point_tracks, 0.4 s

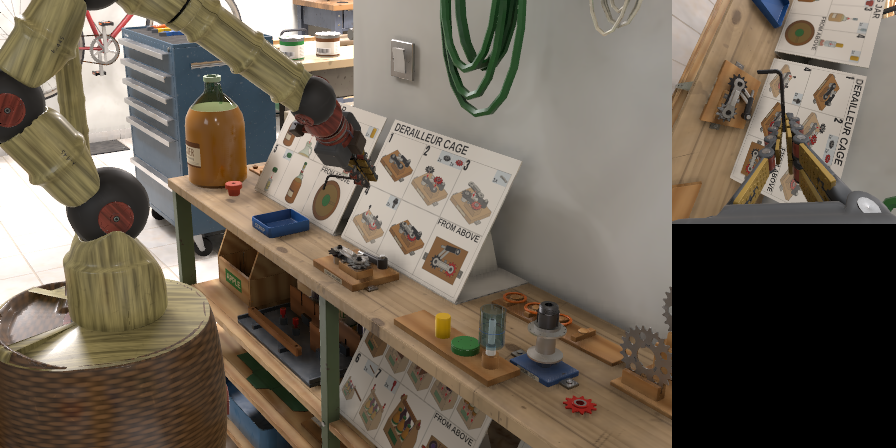R 55 -92 1657, 34 43 84, 32 -89 32, 4. Base. Camera 708, -1 -94 -35
0: (342.3, 146.1, 1.557)
1: (360.8, 181.8, 1.653)
2: (364.5, 171.2, 1.661)
base: (0.000, 0.000, 0.000)

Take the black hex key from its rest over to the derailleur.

0: (342.5, 162.1, 1.568)
1: (361.2, 195.7, 1.665)
2: (364.3, 186.9, 1.671)
